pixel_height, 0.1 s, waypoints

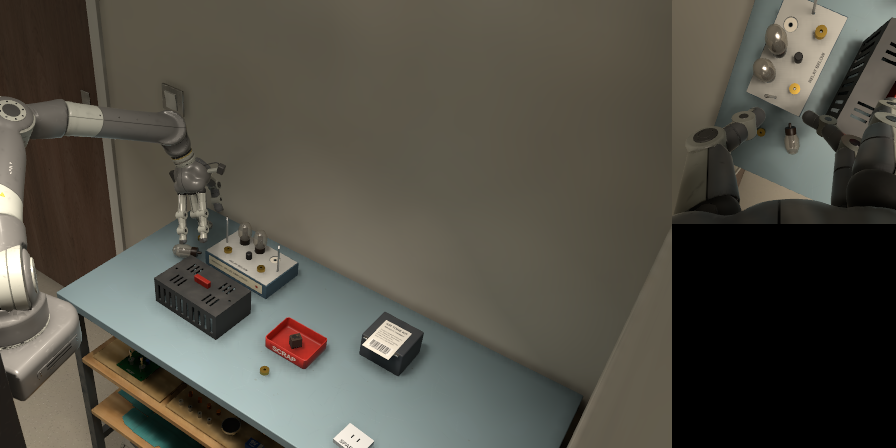R -242 1106 1551, 39 92 0, -24 11 -96, 50, tips 0 -38 175, 30 121 160, 0 36 178, -30 124 157. Base. Camera 1272, 5 58 81, 100 -9 0

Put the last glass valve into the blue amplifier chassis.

R200216148486493476501t500499500i500503497m500501500r500500500 B500500500
